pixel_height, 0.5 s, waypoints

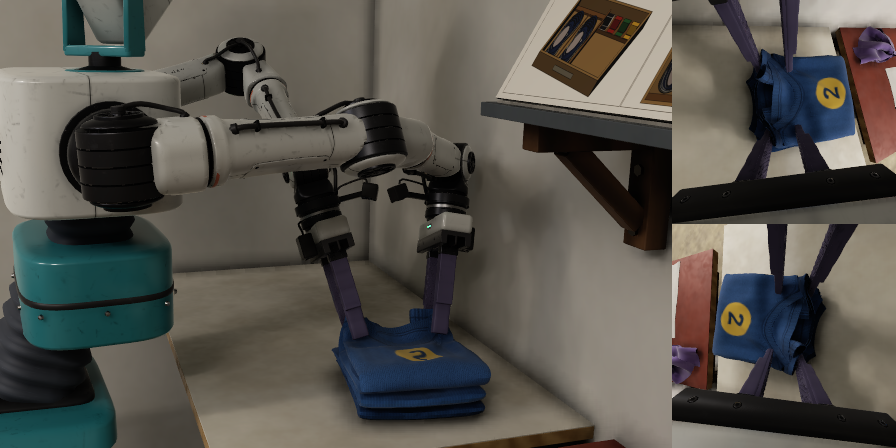R 157 417 1199, -10 92 -38, -18 36 92, 40. L 35 417 1175, 30 91 -29, 18 -35 -92, 40. Base. Camera 489, 0 21 98, 100 -2 0

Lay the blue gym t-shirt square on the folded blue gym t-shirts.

R432322074513500503511 L353326074512500503510 B500500500
